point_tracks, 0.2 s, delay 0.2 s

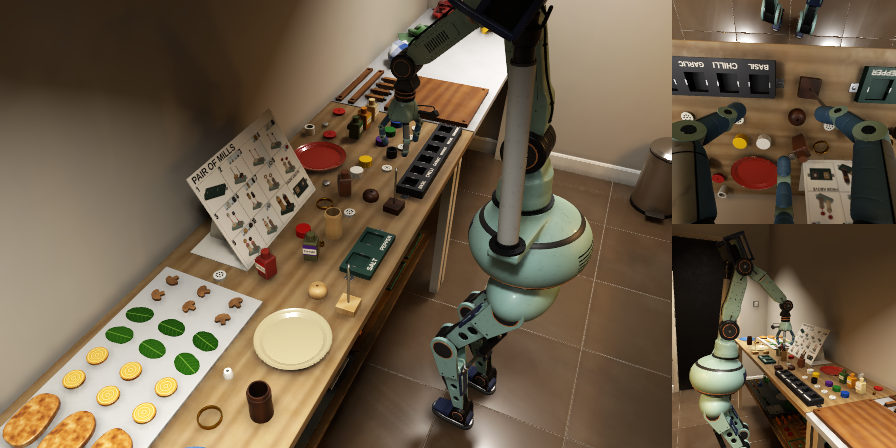R 195 -240 1714, 1 78 63, -81 38 -46, 84, tips 0 -56 147, 41 24 147, -41 24 147. Base. Camera 1088, -1 -78 -63
0: (403.0, 106.3, 1.639)
1: (413.2, 137.2, 1.738)
2: (386.9, 148.2, 1.690)
3: (0.000, -0.056, 0.147)
4: (0.041, 0.024, 0.147)
5: (-0.041, 0.024, 0.147)
base: (0.000, 0.000, 0.000)

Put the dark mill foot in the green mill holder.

0: (398.6, 122.8, 1.604)
1: (405.8, 155.8, 1.694)
2: (385.6, 163.0, 1.664)
3: (0.000, -0.040, 0.147)
4: (0.027, 0.016, 0.147)
5: (-0.027, 0.016, 0.147)
